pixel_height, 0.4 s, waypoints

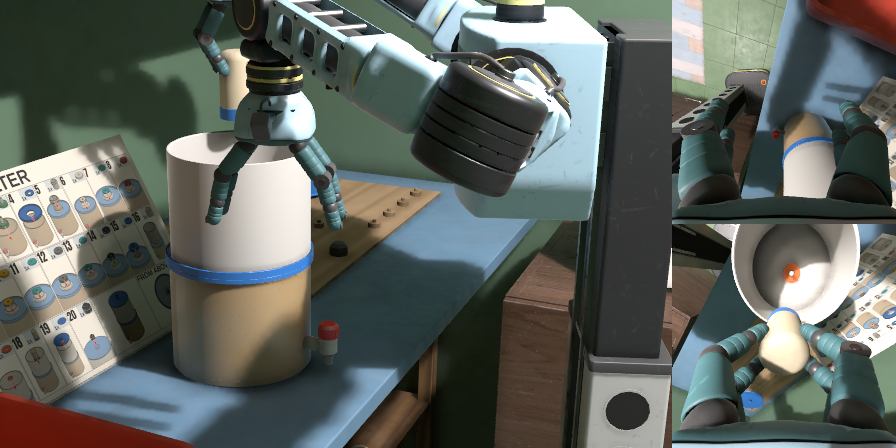R -130 238 1416, 0 100 0, -96 0 -29, 30, tips 19 -22 130, 19 23 131, -19 25 131, -19 -24 130. L -62 344 1090, 0 100 0, -99 0 13, 112, tips 18 66 131, 19 -66 131, -19 -66 131, -19 66 131. Base. Camera 640, 0 31 95, 100 -1 0

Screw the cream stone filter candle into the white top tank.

R237080386500459499486t499519493i500469487m500469487r500530487 L275209297500500500500i500500500m500500500r500500500 B500500500
